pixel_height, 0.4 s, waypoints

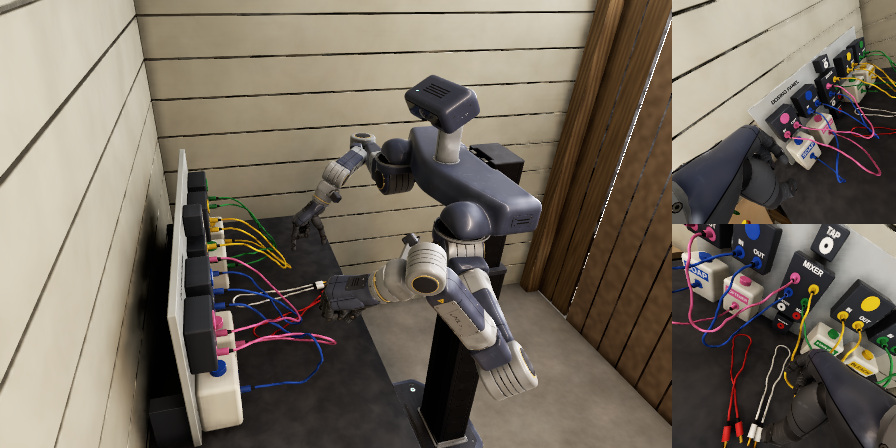R -69 817 1262, 11 98 -15, -97 8 -24, 56, tips 15 -1 125, 15 96 126, 6 43 75, -10 40 66, -21 39 60. L 18 628 716, -17 96 21, 96 22 -20, 12, tips 15 -28 124, 16 -66 125, 6 -44 75, -10 -40 66, -21 -39 59. Base. Camera 1014, 1 51 86, 100 -2 0

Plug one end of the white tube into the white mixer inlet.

R311248179505467509495t500503500i500494501m500500500r500500499l500500500 L337313386500500500499t500500500i500500500m500500500r500500499l501500499 B500500500
